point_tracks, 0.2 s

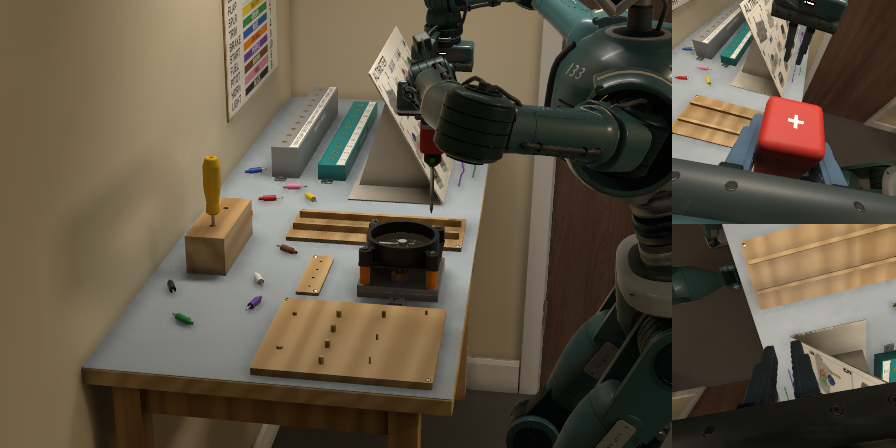R 195 -218 2078, 1 92 39, -98 -6 16, 16. L 163 -184 1855, 10 13 99, 99 4 -11, 42. Base. Camera 809, -1 -92 -38
0: (442.1, 41.7, 2.030)
1: (449.7, 105.7, 2.075)
2: (430.4, 104.8, 2.081)
10: (431.8, 94.6, 1.736)
11: (451.9, 112.4, 1.851)
12: (414.4, 111.5, 1.858)
base: (0.000, 0.000, 0.000)

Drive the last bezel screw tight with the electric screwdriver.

0: (441.2, 42.5, 2.032)
1: (449.0, 106.4, 2.076)
2: (429.7, 105.6, 2.082)
10: (408.7, 94.0, 1.744)
11: (420.0, 111.2, 1.862)
12: (391.0, 111.3, 1.863)
